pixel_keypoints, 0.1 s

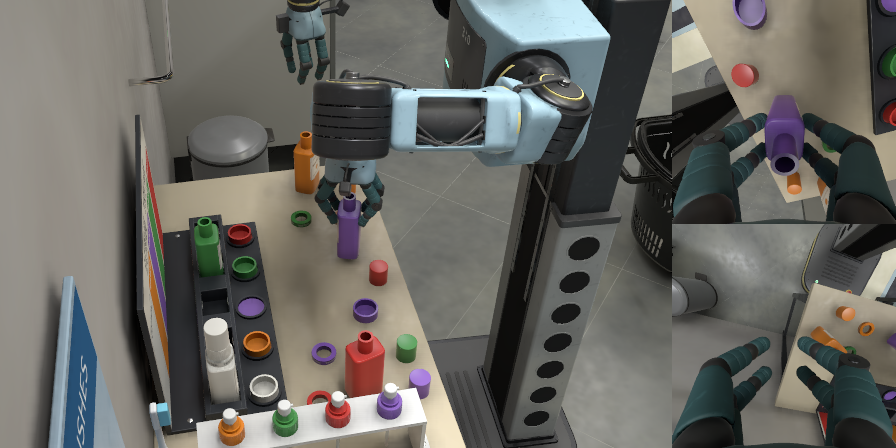R -60 -300 1542, 0 75 66, 44 59 -68, 28, tips 19 -22 131, 19 22 131, -19 22 131, -19 -22 131. L 24 -21 1374, -1 75 66, -99 -9 10, 32, tips 19 24 130, 19 -24 130, -19 -23 130, -19 24 130. Base. Camera 1789, 0 -75 -66

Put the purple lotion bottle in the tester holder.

R467183500i500500500m500500500r500499500 L509385485497468487518473485t500491498i500517495m500517495r500482494 B500500500
